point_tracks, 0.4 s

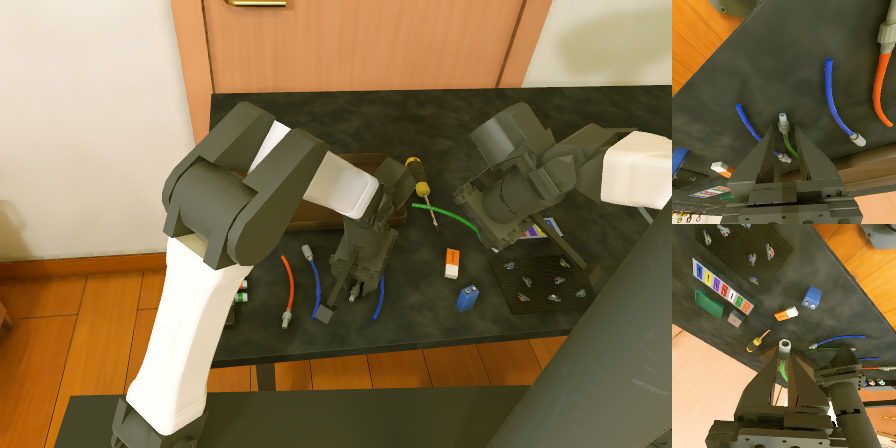R 234 25 751, -16 20 97, -76 60 -25, 13. L 34 109 850, 6 44 90, -93 -31 21, 28. Camera 701, 6 -69 -72
0: (534.5, 223.4, 0.636)
1: (498.6, 233.1, 0.756)
2: (483.6, 246.4, 0.747)
10: (352.8, 261.1, 0.743)
11: (341.7, 282.8, 0.855)
12: (368.2, 292.2, 0.845)

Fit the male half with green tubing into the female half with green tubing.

0: (534.5, 223.5, 0.636)
1: (497.5, 234.2, 0.755)
2: (484.6, 245.6, 0.748)
10: (352.2, 262.0, 0.743)
11: (346.7, 285.6, 0.854)
12: (361.9, 291.0, 0.848)
